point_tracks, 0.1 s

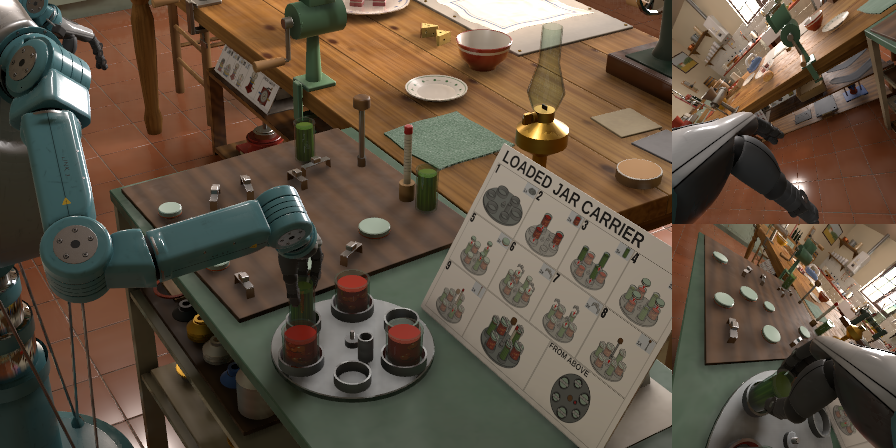R -55 102 1668, 1 85 52, 29 -50 81, 35, tips 15 22 124, 21 73 125, 4 72 125. L -538 -320 2268, 1 85 52, -55 44 -71, 96, tips 15 12 123, 21 -106 124, 4 -106 125. Base. Camera 1036, -1 -85 -52
0: (297.4, 222.8, 1.606)
1: (294.0, 298.2, 1.646)
2: (305.4, 278.6, 1.691)
3: (0.015, 0.022, 0.124)
4: (0.021, 0.073, 0.125)
5: (0.004, 0.072, 0.125)
10: (73.6, 18.5, 2.206)
11: (61.5, 81.8, 2.227)
12: (100.9, 63.3, 2.309)
13: (0.015, 0.012, 0.123)
14: (0.021, -0.106, 0.124)
15: (0.004, -0.106, 0.125)
base: (0.000, 0.000, 0.000)

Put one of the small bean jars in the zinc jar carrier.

0: (297.5, 223.1, 1.606)
1: (293.9, 298.9, 1.645)
2: (305.6, 278.8, 1.692)
4: (0.021, 0.074, 0.125)
5: (0.004, 0.073, 0.125)
10: (73.6, 18.5, 2.206)
11: (61.5, 81.9, 2.227)
12: (100.9, 63.3, 2.309)
